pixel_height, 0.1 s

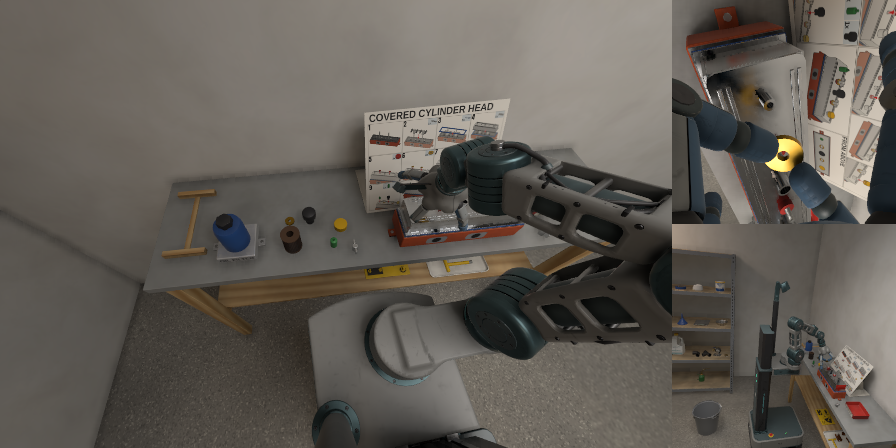R 249 539 409, 13 91 40, 69 -37 62, 18, tips 0 -19 127, 102 0 154, 0 19 128, -101 0 154. Base. Head -10 58. Camera 697, 0 85 53, 100 0 0

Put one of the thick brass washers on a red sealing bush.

R453195165496497495485t500502499i495500502m500497496r503500501 B500500500
